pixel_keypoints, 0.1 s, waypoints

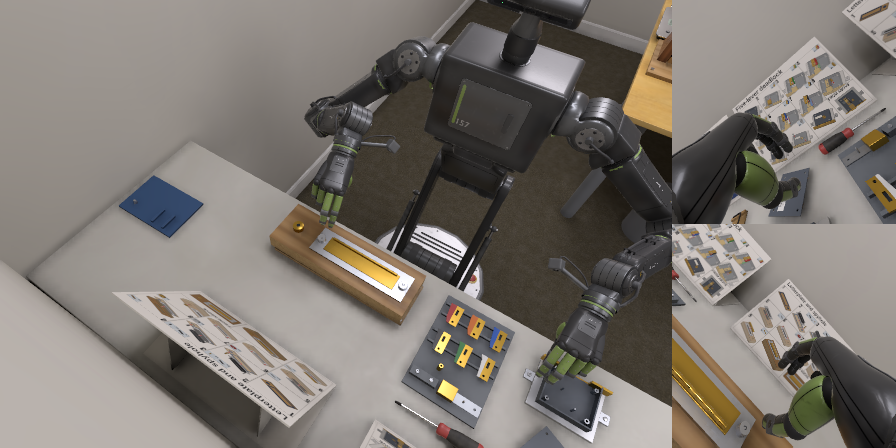R -10 -26 993, -21 78 59, -25 54 -81, 60, tips 15 9 124, 24 84 125, 6 84 125, -10 40 66, -21 39 60. L 423 288 844, -31 82 48, 51 -28 81, 32, tips 15 -23 125, 24 -71 125, 6 -71 125, -10 -40 66, -22 -39 60. Base. Camera 1007, 3 -56 -83

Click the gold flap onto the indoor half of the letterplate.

done
